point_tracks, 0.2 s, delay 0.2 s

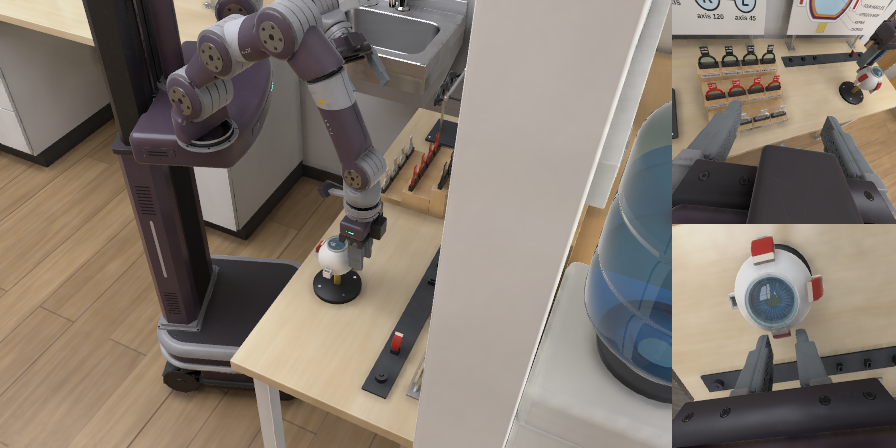R 48 66 1328, 0 73 68, 46 -60 65, 28. L 73 -328 1561, 46 87 -15, -79 33 -51, 94. Base. Camera 1062, -1 -73 -68
0: (361.0, 211.3, 1.246)
1: (353.9, 263.9, 1.312)
2: (364.4, 248.5, 1.344)
10: (342.2, 40.7, 1.579)
11: (347.0, 88.7, 1.532)
12: (384.4, 77.7, 1.590)
base: (0.000, 0.000, 0.000)

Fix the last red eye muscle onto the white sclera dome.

0: (362.1, 203.0, 1.230)
1: (355.3, 257.4, 1.294)
2: (365.3, 242.1, 1.327)
10: (342.2, 40.7, 1.579)
11: (346.9, 88.7, 1.532)
12: (384.4, 77.7, 1.590)
